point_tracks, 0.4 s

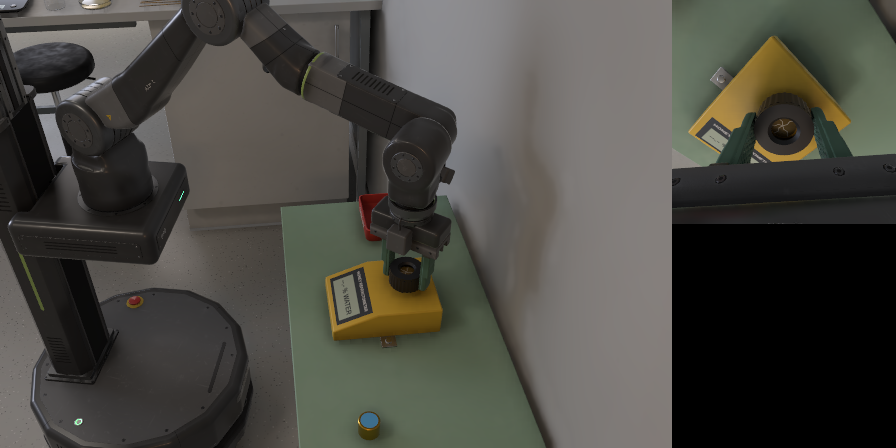R 111 78 1062, 1 77 63, 84 34 -43, 53. Camera 1648, 0 -77 -63
0: (410.4, 212.9, 0.986)
1: (385.4, 264.2, 1.077)
2: (426.2, 281.5, 1.046)

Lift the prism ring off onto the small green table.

0: (410.7, 211.5, 0.983)
1: (387.0, 275.3, 1.053)
2: (424.2, 267.7, 1.066)
